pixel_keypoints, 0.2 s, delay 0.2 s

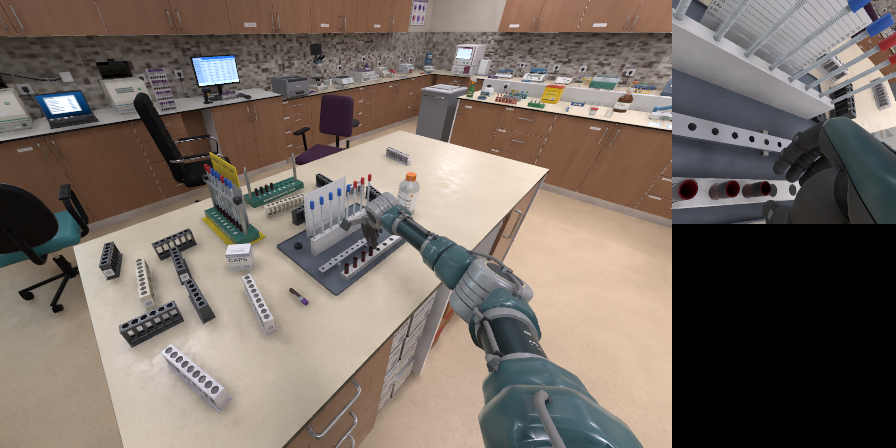R 119 58 895, 20 77 61, -25 -56 79, 26, tips 15 26 125, 21 67 125, 4 68 125, -12 69 122, -27 71 109. Base. Head -29 35. Camera 655, 0 -81 -58

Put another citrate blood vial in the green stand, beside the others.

R530488511536535515532524506t500500500m500500500r500500500l500500500 E501499
